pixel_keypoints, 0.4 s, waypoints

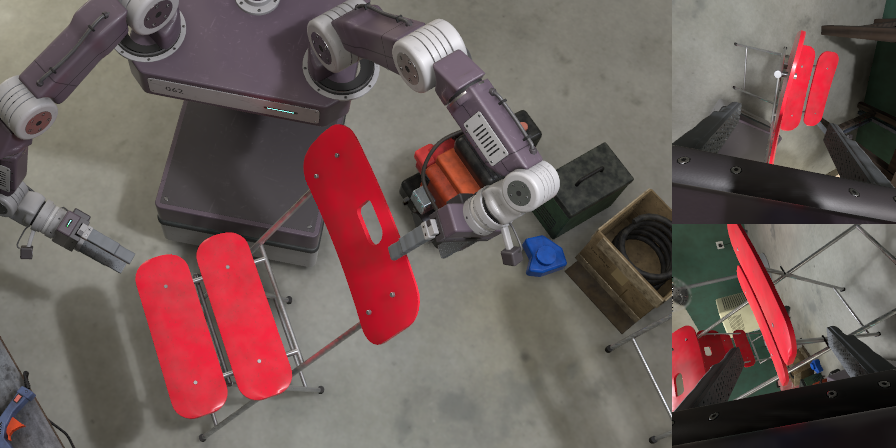R -435 76 1928, 83 51 22, -37 21 91, 100. L 143 44 1582, -55 38 74, -80 1 -60, 100. Camera 2289, 6 -38 -92

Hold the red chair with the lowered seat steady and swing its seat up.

R255527505310566515303575496 L606519531546559538579556521
